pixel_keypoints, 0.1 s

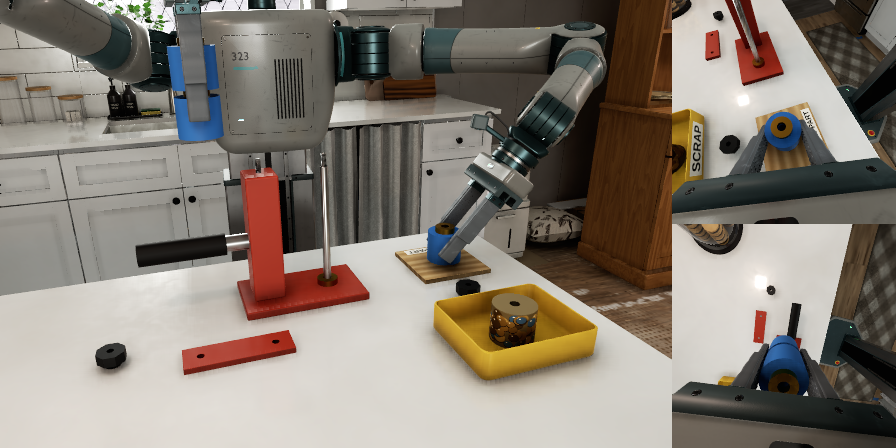R -173 -145 651, 2 94 35, -30 -33 89, 56. L 178 37 882, -59 78 21, -13 -35 93, 54. Base. Camera 388, -2 -94 -35

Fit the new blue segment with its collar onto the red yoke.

R350168500363329507359319493 L646402474593481470605500479 B500500500
